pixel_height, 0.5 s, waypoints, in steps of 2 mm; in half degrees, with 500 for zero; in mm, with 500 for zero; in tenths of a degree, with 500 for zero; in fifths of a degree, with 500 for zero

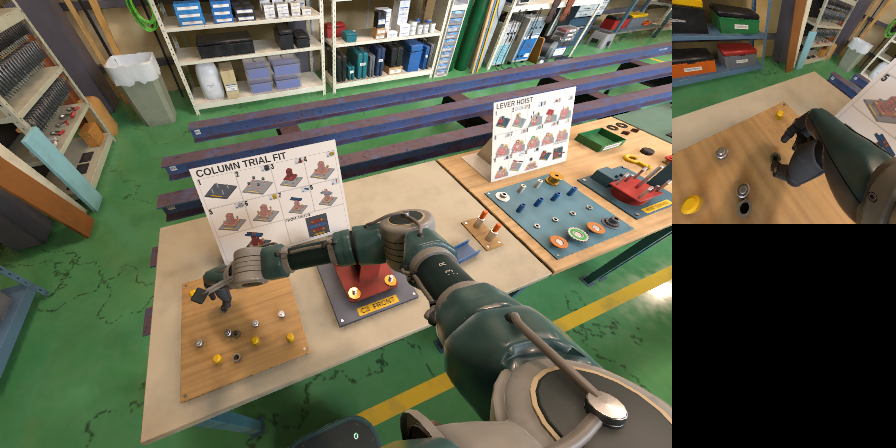R -306 641 283, -21 94 -26, -77 0 63, 20, tips 15 23 124, 15 72 125, 6 44 74, -10 40 66, -21 39 59. Base. Head -20 49. Camera 1556, 0 76 65, 100 0 0

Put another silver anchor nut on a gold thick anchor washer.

R222307439500500500501t500500500i500499500m500500500r500500500l500500500 B500500500
